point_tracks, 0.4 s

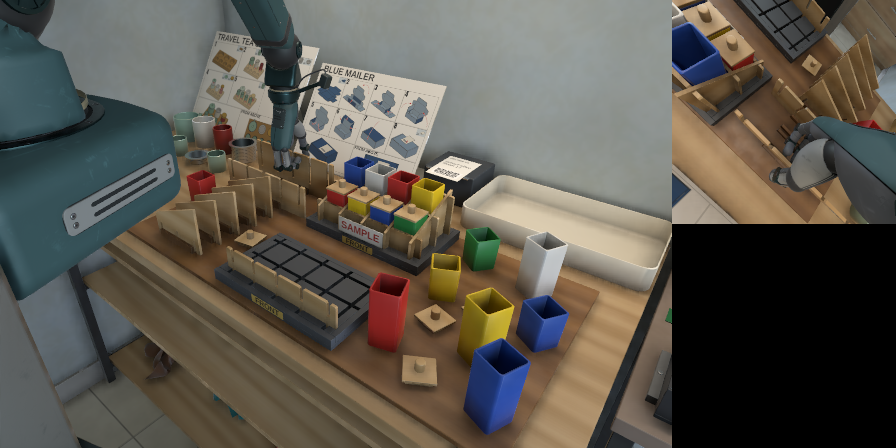R -74 -151 1055, 36 44 82, -48 84 -23, 12, tips 15 38 125, 23 65 102, 3 67 107. Base. Camera 498, 0 -86 -51
0: (277.1, 122.9, 0.957)
1: (305.6, 149.9, 1.059)
2: (298.4, 161.6, 1.052)
3: (0.015, 0.038, 0.125)
4: (0.023, 0.065, 0.102)
5: (0.003, 0.067, 0.107)
base: (0.000, 0.000, 0.000)

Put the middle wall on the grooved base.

0: (276.0, 119.3, 0.952)
1: (305.0, 146.8, 1.054)
2: (297.7, 158.6, 1.046)
3: (0.015, 0.038, 0.124)
4: (0.023, 0.064, 0.102)
5: (0.003, 0.066, 0.107)
